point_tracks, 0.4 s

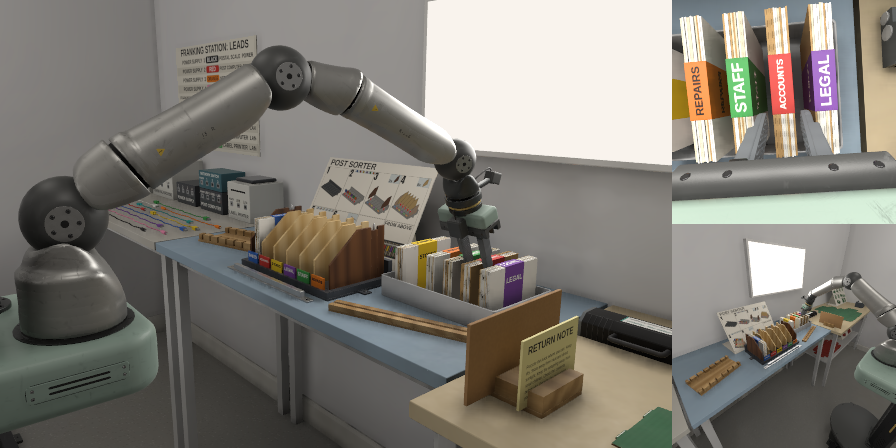R 285 72 1160, 29 86 43, 63 16 -76, 36. Base. Camera 1238, 0 -98 -21
0: (464.8, 206.9, 1.109)
1: (465.3, 255.7, 1.181)
2: (488.2, 261.5, 1.139)
base: (0.000, 0.000, 0.000)

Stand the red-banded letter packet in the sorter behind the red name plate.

0: (464.5, 211.2, 1.111)
1: (465.2, 259.7, 1.183)
2: (488.0, 265.6, 1.141)
